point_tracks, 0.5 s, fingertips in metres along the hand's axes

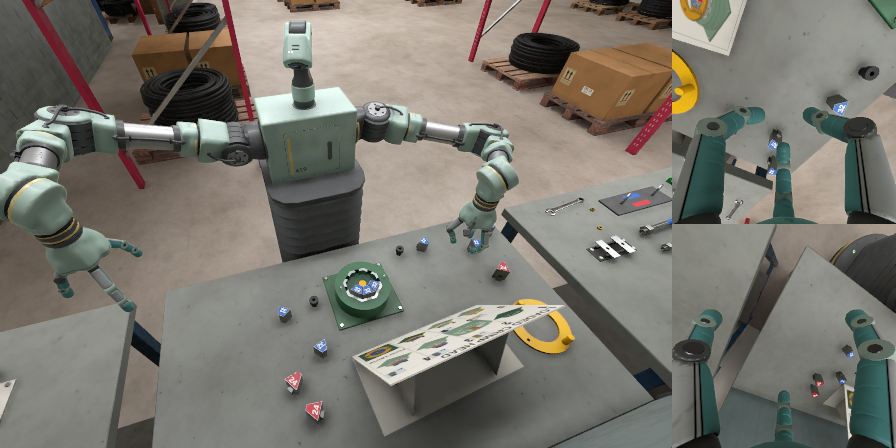R -478 124 638, 0 69 73, 95 -22 20, 142, tips 0 -82 147, 71 41 147, -71 41 147. L 389 51 900, 0 69 73, -99 -10 9, 50, tips 0 33 147, 29 -17 147, -28 -17 147. Base. Camera 1702, 0 -69 -73
0: (74.3, 245.7, 0.551)
1: (66.9, 291.4, 0.622)
2: (151.3, 271.6, 0.655)
3 thumb: (0.000, -0.082, 0.147)
4 index: (0.071, 0.041, 0.147)
5 middle: (-0.071, 0.041, 0.147)
10: (478.9, 211.3, 0.813)
11: (452.8, 238.6, 0.903)
12: (476.7, 241.1, 0.897)
13 thumb: (0.000, 0.033, 0.147)
14 index: (0.029, -0.017, 0.147)
15 middle: (-0.028, -0.017, 0.147)
base: (0.000, 0.000, 0.000)

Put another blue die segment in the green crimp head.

0: (74.3, 245.8, 0.551)
1: (66.9, 291.5, 0.622)
2: (151.3, 271.7, 0.655)
10: (460.1, 207.2, 0.854)
11: (442.0, 240.6, 0.925)
12: (454.4, 229.2, 0.958)
15 middle: (-0.029, -0.018, 0.147)
